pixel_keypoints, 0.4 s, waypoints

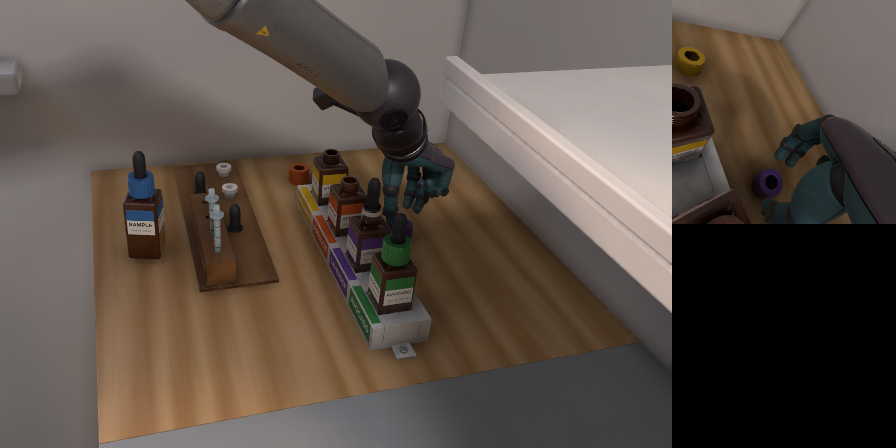R 94 -20 959, -7 84 53, 57 -40 71, 42, tips 15 18 124, 24 75 126, 7 75 125, -10 40 66, -21 39 60. Base. Camera 534, 7 -84 -53

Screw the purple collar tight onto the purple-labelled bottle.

R576377508554504510575481506t500502500i500498500m499498500r500500500l500500500 B500500500
